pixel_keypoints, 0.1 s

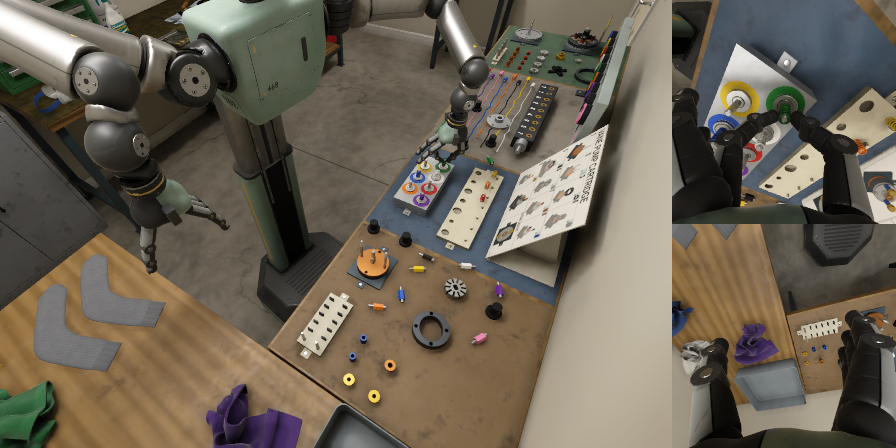R -290 32 662, 6 62 79, 68 -60 42, 126, tips 0 -75 145, 23 74 147, 0 74 147, -23 74 147. L 384 -231 1209, 1 62 79, 100 4 -4, 11, tips 0 16 145, 23 -92 137, 0 -13 146, -23 -93 137. Base. Camera 1789, -6 -62 -78

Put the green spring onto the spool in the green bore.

R321461500316560500381490500 L616361503613403503601403503t500501500i500499500m500499500r500500500 B500500500
